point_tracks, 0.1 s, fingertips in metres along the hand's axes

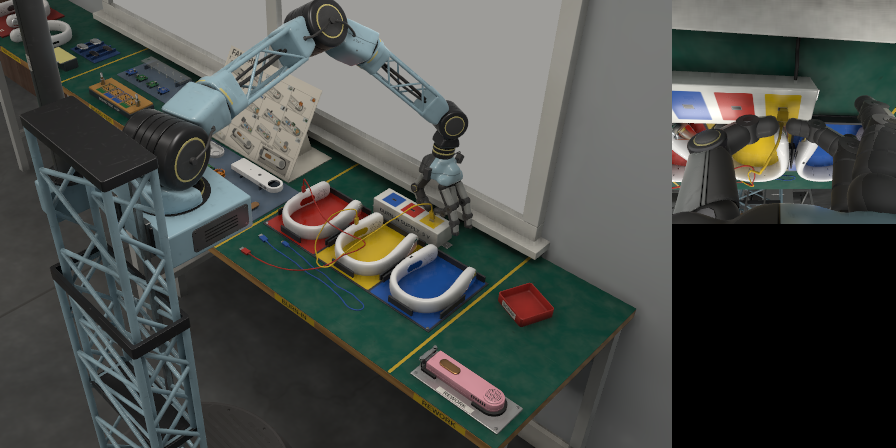R 270 -35 2305, -9 86 51, 72 41 -57, 8, tips 0 -19 159, 30 100 174, 0 13 160, -30 100 174. Base. Camera 1489, 0 -78 -62
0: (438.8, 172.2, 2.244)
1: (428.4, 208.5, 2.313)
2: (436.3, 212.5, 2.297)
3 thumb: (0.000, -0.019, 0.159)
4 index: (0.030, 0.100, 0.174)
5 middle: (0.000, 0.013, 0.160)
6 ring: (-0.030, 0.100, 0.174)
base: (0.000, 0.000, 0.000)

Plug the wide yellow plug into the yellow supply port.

0: (438.4, 172.8, 2.245)
1: (429.1, 209.7, 2.311)
2: (434.7, 212.6, 2.300)
3 thumb: (0.000, -0.015, 0.157)
5 middle: (0.000, 0.006, 0.157)
